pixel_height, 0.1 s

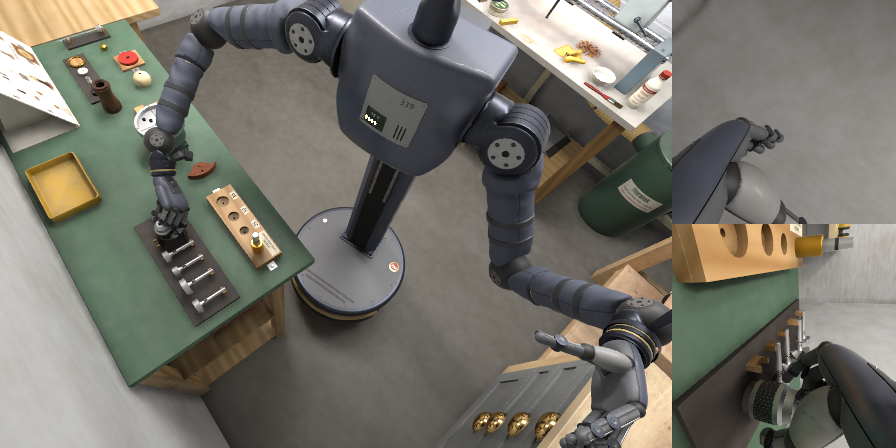R -352 911 439, -43 69 -58, 80 0 -60, 37, tips 15 11 124, 15 82 126, 6 44 74, -10 40 66, -22 39 59. L 334 450 30, -100 -4 4, 3 23 97, 96, tips 15 12 123, 21 -106 124, 4 -106 125, -13 -107 122, -28 -104 102. Base. Camera 962, 10 88 46, 99 -12 0

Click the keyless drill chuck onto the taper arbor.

R164226051500500500493t500504500i500496500m500500500r500501499l500500500 L561383512 B500500500
